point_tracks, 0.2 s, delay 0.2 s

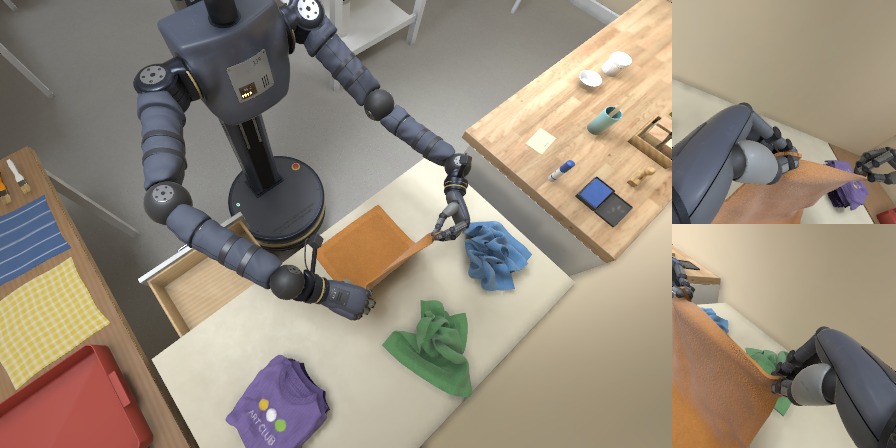R 74 174 798, 42 20 88, 85 25 -47, 0, tips 15 40 126, 22 54 127, 3 49 125, -13 47 122, -28 49 109. L 275 30 865, -75 66 -10, -66 -70 28, 0, tips 18 -40 125, 22 -52 126, 3 -46 124, -13 -47 121, -27 -49 109. Base. Camera 1839, 2 -38 -92
0: (345.5, 292.2, 0.692)
1: (361.0, 291.3, 0.802)
2: (368.2, 294.1, 0.793)
3: (0.015, 0.040, 0.126)
4: (0.022, 0.054, 0.127)
5: (0.003, 0.049, 0.125)
6: (-0.013, 0.047, 0.122)
7: (-0.028, 0.049, 0.109)
10: (468.1, 204.9, 0.877)
11: (434.1, 231.3, 0.868)
12: (439.6, 236.6, 0.862)
13: (0.018, -0.040, 0.125)
14: (0.022, -0.052, 0.126)
15: (0.003, -0.046, 0.124)
16: (-0.013, -0.047, 0.121)
17: (-0.027, -0.049, 0.109)
base: (0.000, 0.000, 0.000)

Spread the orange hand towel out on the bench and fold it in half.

0: (335.6, 279.6, 0.728)
1: (353.2, 283.5, 0.835)
2: (359.8, 286.1, 0.825)
3: (0.020, 0.081, 0.104)
4: (0.018, 0.028, 0.115)
5: (0.005, 0.040, 0.120)
7: (-0.028, 0.048, 0.109)
10: (458.8, 200.6, 0.903)
11: (425.3, 226.7, 0.901)
12: (430.6, 231.6, 0.893)
13: (0.020, -0.078, 0.105)
14: (0.018, -0.028, 0.115)
15: (0.005, -0.039, 0.120)
base: (0.000, 0.000, 0.001)
